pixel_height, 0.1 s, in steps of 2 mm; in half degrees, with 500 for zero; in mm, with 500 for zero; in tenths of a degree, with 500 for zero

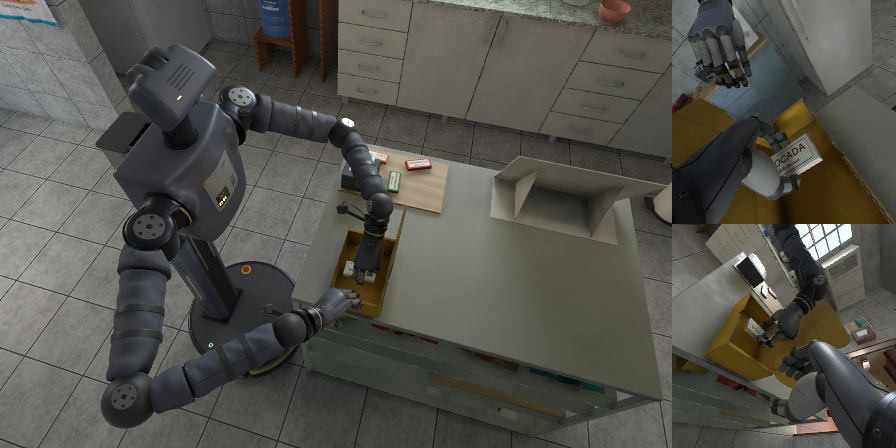R 25 968 385, 43 90 3, 46 -24 86, 39, tips 15 20 124, 21 74 125, 4 74 125, -13 75 121, -27 77 109. L 82 1049 546, 0 100 0, 28 0 96, 40, tips 16 -17 125, 24 -72 126, 6 -72 125, -10 -43 56, -22 -42 50. Base. Camera 2002, 1 83 56, 100 -1 0

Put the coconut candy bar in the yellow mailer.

R342312517500500500501t500501500i500500500m500500500r500499500l500500500 L359275463500500500486t500487498i499507499m500507498r500500500l500500500 B500500500
